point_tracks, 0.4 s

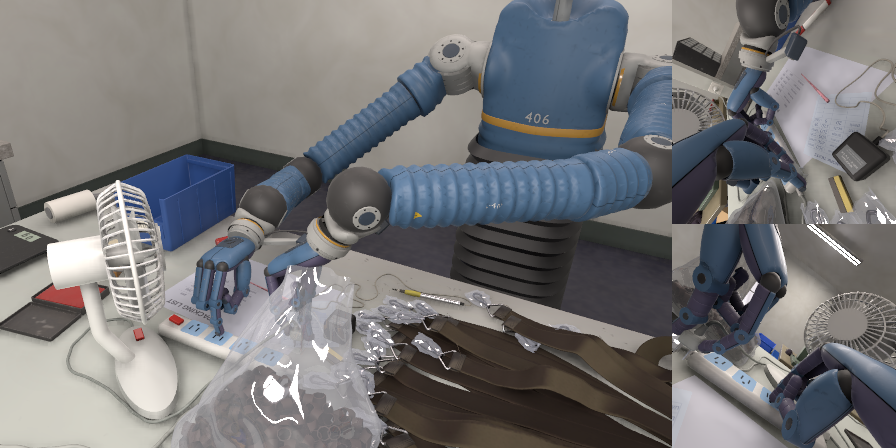R -184 164 801, -12 98 -12, -38 -16 -91, 0, tips 22 47 90, 15 42 142, 6 35 80, -9 31 71. L -56 160 765, -2 97 23, 90 11 -42, 7, tips 17 -27 145, 15 -60 143, 7 -37 72, -9 -36 58. Camera 1300, 2 -89 -46
0: (231.0, 251.4, 0.816)
1: (223.5, 325.7, 0.810)
2: (216.1, 326.0, 0.792)
3: (0.022, 0.047, 0.090)
4: (0.015, 0.042, 0.142)
5: (0.006, 0.035, 0.080)
6: (-0.009, 0.031, 0.071)
10: (298.4, 252.2, 0.737)
11: (306.2, 329.4, 0.760)
12: (291.0, 326.0, 0.771)
13: (0.017, -0.027, 0.145)
14: (0.015, -0.060, 0.143)
15: (0.007, -0.037, 0.072)
16: (-0.009, -0.036, 0.058)

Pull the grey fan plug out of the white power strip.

0: (230.9, 259.3, 0.821)
1: (224.2, 333.2, 0.817)
2: (216.8, 333.8, 0.798)
4: (0.016, 0.036, 0.140)
5: (0.006, 0.034, 0.081)
10: (301.7, 272.1, 0.755)
11: (307.6, 346.4, 0.779)
12: (296.4, 343.6, 0.787)
13: (0.019, -0.066, 0.139)
14: (0.021, -0.020, 0.121)
15: (0.007, -0.037, 0.068)
